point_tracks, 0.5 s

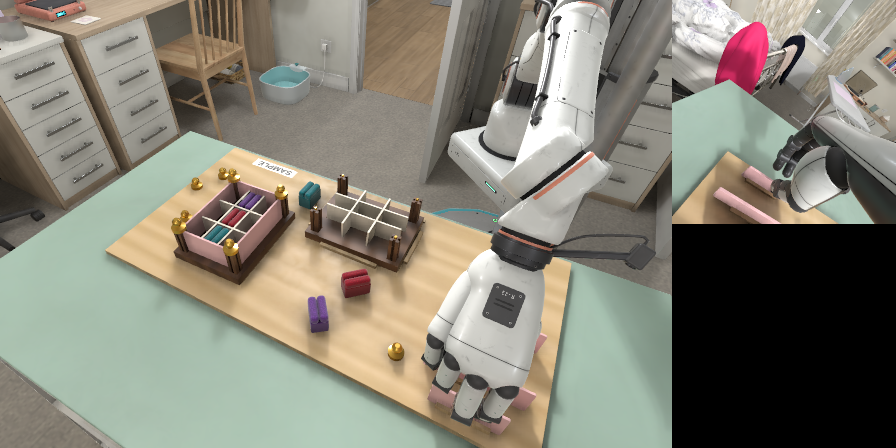R 185 218 537, -2 71 71, -49 61 -62, 13, tips 22 49 177, 34 84 178, 9 83 178, -14 57 94, -30 55 84. Camera 632, 1 -71 -70
0: (503.8, 343.3, 0.453)
1: (479.0, 378.4, 0.547)
2: (472.2, 399.8, 0.527)
3: (0.022, 0.049, 0.177)
4: (0.034, 0.084, 0.178)
5: (0.009, 0.083, 0.178)
6: (-0.014, 0.057, 0.094)
7: (-0.030, 0.055, 0.084)

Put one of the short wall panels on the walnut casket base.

0: (502.5, 346.5, 0.455)
1: (478.8, 381.6, 0.549)
2: (472.3, 402.9, 0.529)
3: (0.022, 0.050, 0.177)
4: (0.034, 0.083, 0.177)
6: (-0.014, 0.057, 0.093)
7: (-0.030, 0.056, 0.084)
